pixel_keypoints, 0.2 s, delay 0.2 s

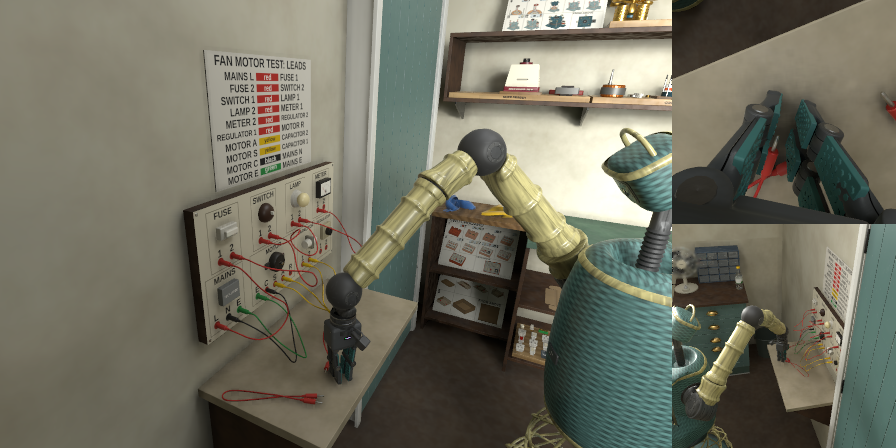R 13 375 1016, -3 94 33, -90 12 -41, 17. Base. Camera 1500, 2 -94 -34

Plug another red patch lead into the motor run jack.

R502652515507708514494714514 B500500500
